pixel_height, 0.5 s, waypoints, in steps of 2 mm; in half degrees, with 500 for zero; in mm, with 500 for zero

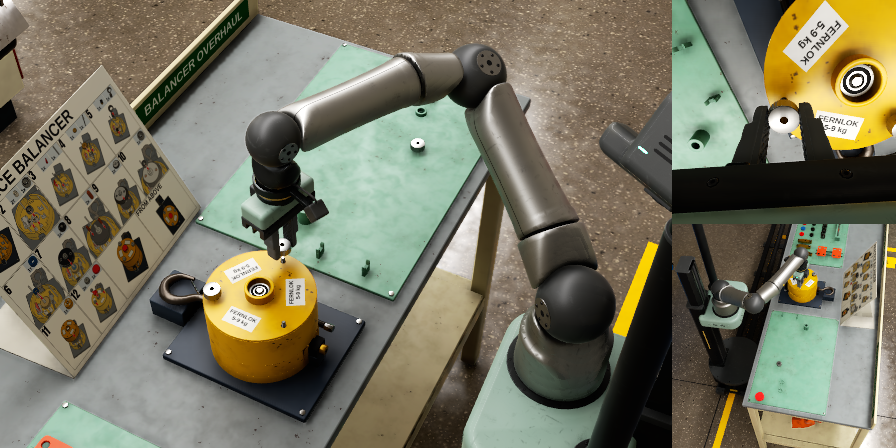R -99 1142 995, 0 100 0, -67 0 -75, 25. Camera 2236, -1 74 67, 100 1 0

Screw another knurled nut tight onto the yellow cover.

R282253536500500500475
